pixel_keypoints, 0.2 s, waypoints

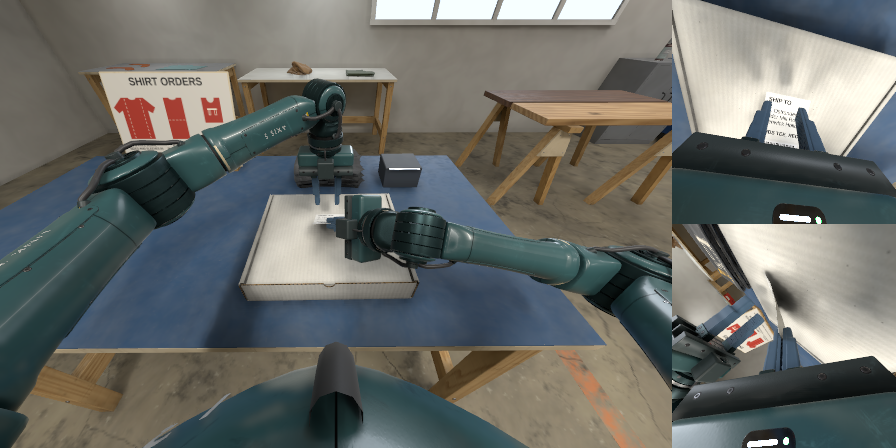R -6 -2 469, -54 -8 84, 1 100 10, 0. L -21 -60 532, 0 75 66, 100 -1 1, 35. Base. Head 0 42. Camera 424, 0 -74 -67

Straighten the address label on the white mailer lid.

R535510506496493506496512505 L490396506502468505482468505 B500500500
